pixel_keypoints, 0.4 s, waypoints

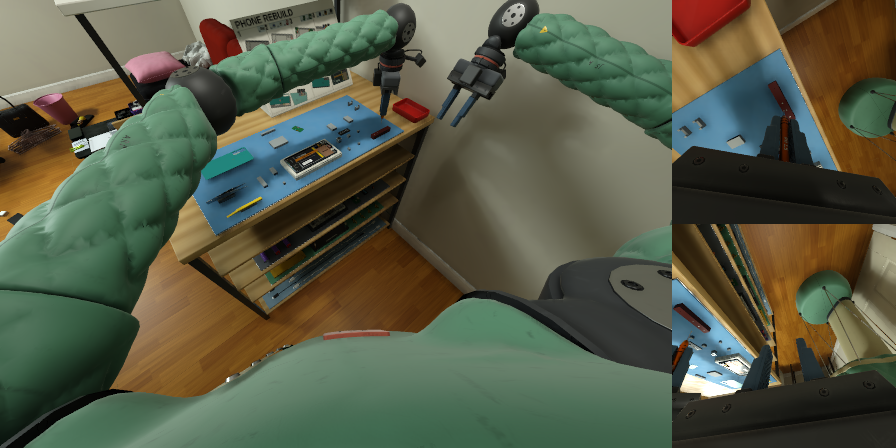R 304 -286 605, -39 73 55, 62 66 -43, 34. L 155 -374 733, 1 56 83, -5 83 -56, 12. Base. Camera 506, 0 -55 -83

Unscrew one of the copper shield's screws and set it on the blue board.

R644267500 L558266518550330521552325511 B500500500
